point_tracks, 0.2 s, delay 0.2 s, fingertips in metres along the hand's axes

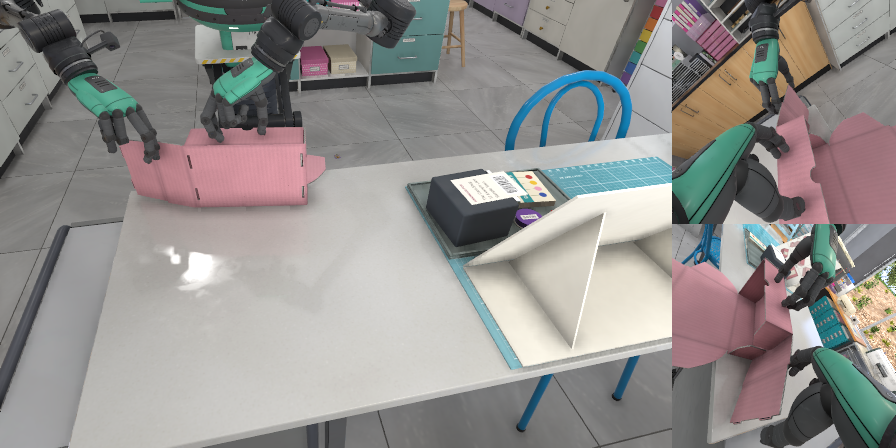R -376 -135 780, -1 86 52, 91 22 -34, 81, tips 15 1 125, 22 98 125, 6 95 125, -10 40 65, -21 39 59. L -174 -169 771, -5 75 65, 95 -17 27, 60, tips 15 -8 125, 24 -83 125, 6 -83 125, -10 -40 66, -21 -39 60. Base. Camera 1284, 2 -76 -65
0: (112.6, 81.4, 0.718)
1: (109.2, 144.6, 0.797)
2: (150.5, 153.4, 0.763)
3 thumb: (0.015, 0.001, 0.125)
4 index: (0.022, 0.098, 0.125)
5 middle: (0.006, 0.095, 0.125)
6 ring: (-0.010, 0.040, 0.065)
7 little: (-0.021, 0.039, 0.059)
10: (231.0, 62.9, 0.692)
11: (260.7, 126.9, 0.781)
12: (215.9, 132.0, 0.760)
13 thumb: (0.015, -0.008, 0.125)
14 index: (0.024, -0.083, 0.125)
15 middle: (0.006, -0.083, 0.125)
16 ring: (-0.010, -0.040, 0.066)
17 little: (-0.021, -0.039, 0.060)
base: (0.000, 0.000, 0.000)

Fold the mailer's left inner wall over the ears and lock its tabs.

0: (129.7, 72.8, 0.757)
1: (126.8, 137.2, 0.823)
2: (160.2, 140.9, 0.802)
3 thumb: (0.015, 0.003, 0.124)
4 index: (0.024, 0.090, 0.125)
5 middle: (0.006, 0.090, 0.125)
10: (234.6, 72.5, 0.700)
11: (257.8, 135.8, 0.786)
12: (221.8, 139.2, 0.769)
13 thumb: (0.004, -0.018, 0.124)
14 index: (0.024, -0.084, 0.125)
16 ring: (-0.010, -0.040, 0.065)
17 little: (-0.022, -0.039, 0.060)
